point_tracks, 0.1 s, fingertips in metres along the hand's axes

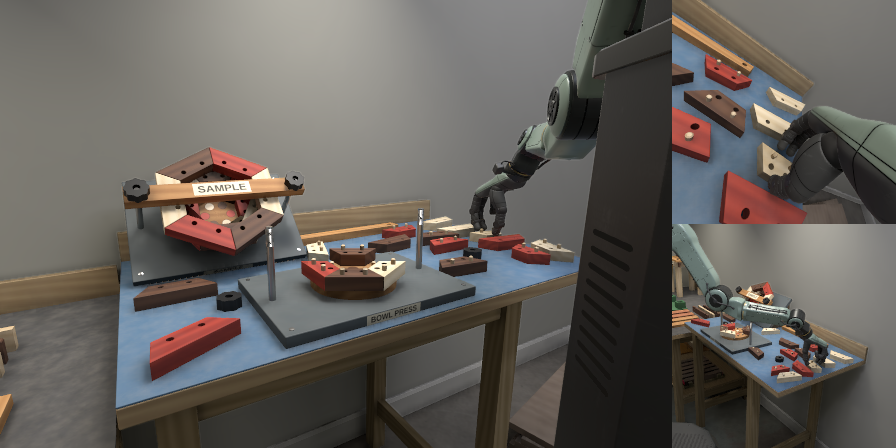R 427 9 1049, 1 98 22, -29 -20 94, 44, tips 20 26 148, 30 89 150, 8 89 150, -13 48 79. Base. Camera 281, -1 -98 -22
0: (490.9, 183.4, 1.023)
1: (495.3, 228.7, 1.019)
2: (480.0, 223.9, 1.079)
3 thumb: (0.020, 0.026, 0.148)
4 index: (0.030, 0.089, 0.150)
5 middle: (0.008, 0.089, 0.150)
6 ring: (-0.013, 0.048, 0.079)
base: (0.000, 0.000, 0.000)

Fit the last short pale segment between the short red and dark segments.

0: (490.2, 186.7, 1.026)
1: (495.3, 232.2, 1.019)
2: (478.7, 226.7, 1.084)
3 thumb: (0.019, 0.022, 0.149)
4 index: (0.031, 0.091, 0.150)
5 middle: (0.008, 0.091, 0.150)
6 ring: (-0.013, 0.048, 0.080)
